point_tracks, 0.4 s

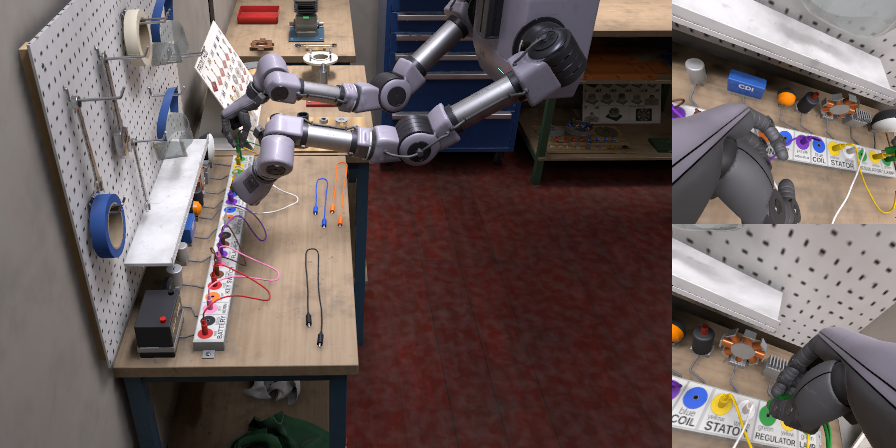R -265 -219 1872, 1 89 46, -97 -10 21, 3, tips 15 37 124, 21 54 125, 5 56 126, -12 43 55, -28 41 51. L -198 -101 1713, 13 1 99, 84 -54 -11, 11, tips 15 -28 108, 22 -64 109, 5 -43 75, -11 -40 66, -27 -37 60. Base. Camera 1000, 0 -83 -56
0: (233.5, 98.3, 1.817)
1: (240.7, 141.9, 1.870)
2: (232.7, 141.3, 1.875)
3: (0.015, 0.037, 0.124)
4: (0.021, 0.054, 0.125)
5: (0.005, 0.056, 0.126)
6: (-0.012, 0.043, 0.055)
7: (-0.028, 0.041, 0.051)
10: (241.8, 178.5, 1.594)
11: (259.9, 178.7, 1.711)
12: (249.6, 185.4, 1.714)
13: (0.015, -0.028, 0.108)
14: (0.022, -0.064, 0.109)
15: (0.005, -0.043, 0.075)
16: (-0.011, -0.040, 0.066)
17: (-0.027, -0.037, 0.060)
base: (0.000, 0.000, 0.000)

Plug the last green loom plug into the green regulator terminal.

0: (234.5, 111.1, 1.848)
1: (238.6, 152.0, 1.912)
2: (232.1, 150.5, 1.917)
3: (0.017, 0.054, 0.118)
4: (0.020, 0.047, 0.123)
5: (0.005, 0.046, 0.121)
10: (241.8, 178.5, 1.594)
11: (259.9, 178.7, 1.711)
12: (249.7, 185.4, 1.714)
13: (0.015, -0.027, 0.108)
14: (0.023, -0.064, 0.109)
15: (0.005, -0.043, 0.074)
16: (-0.012, -0.041, 0.066)
17: (-0.027, -0.038, 0.059)
